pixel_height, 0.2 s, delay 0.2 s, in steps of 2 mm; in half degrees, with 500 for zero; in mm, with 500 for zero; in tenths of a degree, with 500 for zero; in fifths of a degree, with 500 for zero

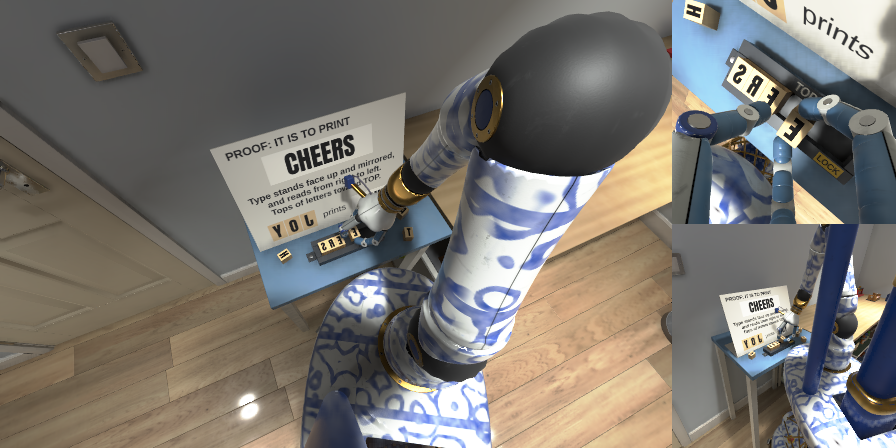R 39 628 299, -47 88 -5, 80 45 40, 30, tips 0 -21 145, 21 10 146, -21 11 146. Base. Head 7 63. Camera 1493, 0 89 46, 100 0 0

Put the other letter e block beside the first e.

R346234428500501500485t500500500i496500499m504499499 B500500500 E500500
